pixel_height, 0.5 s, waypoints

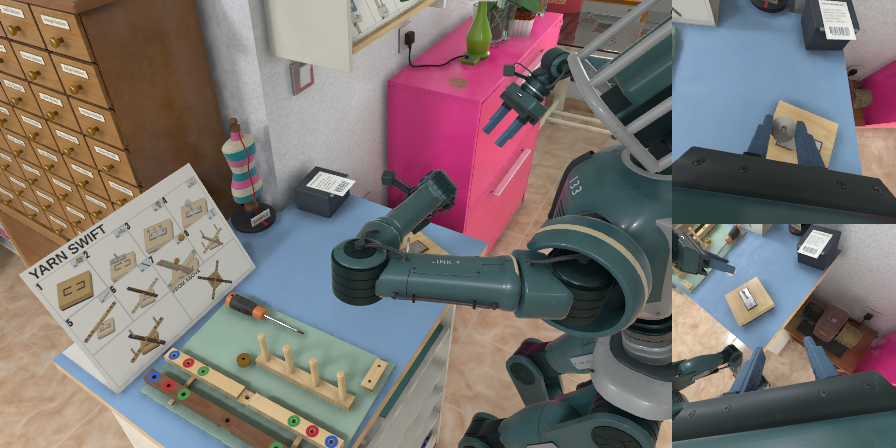R 346 672 1118, -62 77 -15, -24 0 97, 55. L 76 774 909, -41 81 42, 72 0 69, 31. Base. Camera 909, -4 64 77, 100 6 0

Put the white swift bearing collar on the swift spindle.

R494134238500500500500 L408227110500509500471 B500500500
